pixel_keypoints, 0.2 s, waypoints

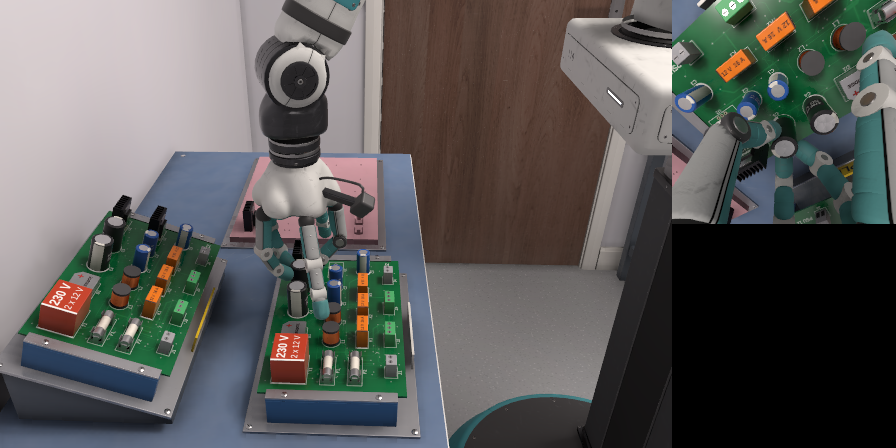R -47 53 794, 1 87 49, -100 0 2, 19, tips 0 -18 146, 100 -32 140, 11 14 146, -10 14 146, -89 -29 145. Base. Camera 516, -1 -86 -51

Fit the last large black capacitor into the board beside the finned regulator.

R460436501473562501454562500t500514492i500500500m493488493r506490494l500500500 B500500500
